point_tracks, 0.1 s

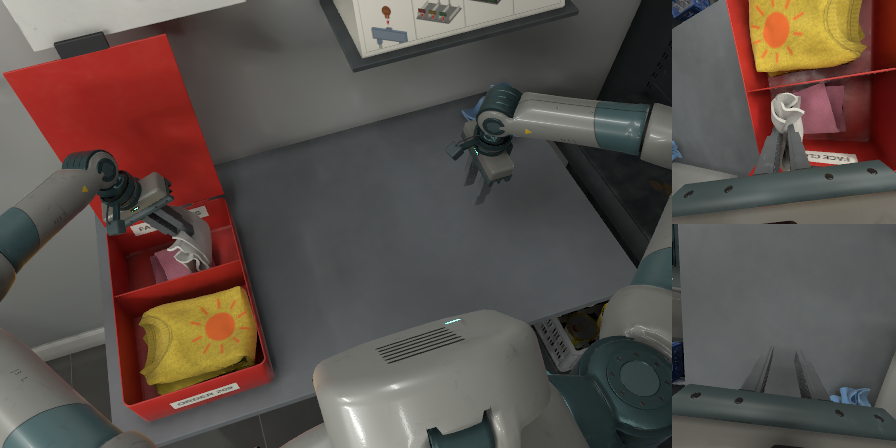R 297 -73 1207, 3 48 88, -30 -83 47, 40. L -319 16 1173, 40 41 82, -87 46 19, 13. Base. Camera 1126, -6 -55 -83
0: (483.9, 156.5, 1.102)
1: (478.5, 200.3, 1.193)
2: (467.0, 178.1, 1.221)
10: (144.0, 205.5, 1.075)
11: (176.3, 234.0, 1.176)
12: (189.1, 226.8, 1.170)
base: (0.000, 0.000, 0.000)

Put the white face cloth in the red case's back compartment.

0: (484.0, 156.5, 1.102)
1: (478.5, 200.4, 1.193)
2: (467.0, 178.1, 1.221)
10: (145.2, 207.8, 1.080)
11: (179.9, 234.6, 1.180)
12: (187.6, 230.2, 1.176)
